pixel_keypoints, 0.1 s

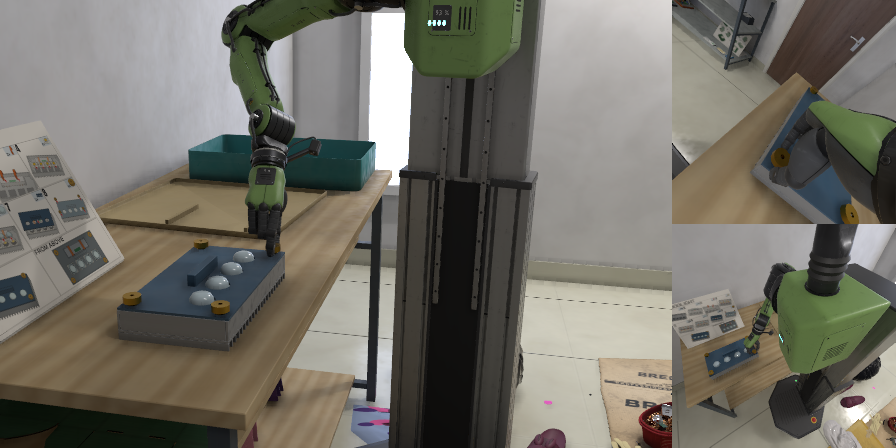R -113 37 1251, -1 96 28, -6 27 -96, 18, tips 16 25 124, 15 70 126, 7 44 70, -10 42 62. Base. Camera 461, 2 -96 -28

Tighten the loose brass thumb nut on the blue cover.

R435431500438526498435533502t485504500i513497500m500500499r500500500 B500500500
